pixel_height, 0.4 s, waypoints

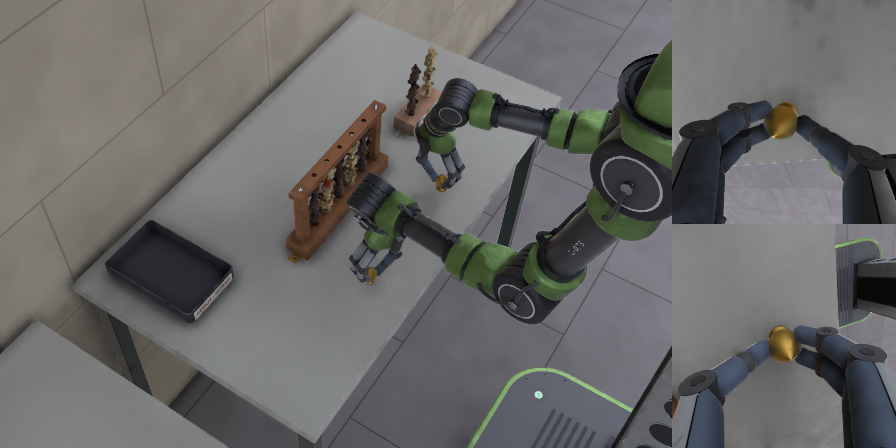R 235 1420 1257, 20 96 -18, 72 -27 -64, 19, tips 0 -19 144, 12 17 145, -12 16 145. L 73 1421 1005, -23 96 -14, 82 27 50, 20, tips 0 18 145, 12 -19 146, -12 -18 146. Base. Camera 1481, 0 78 62, 100 0 0

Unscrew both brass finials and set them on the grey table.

R439187030500500500486t500526488i500479491m500479491 L370279029500500500486t500478490i500520492m500518493 B500500500
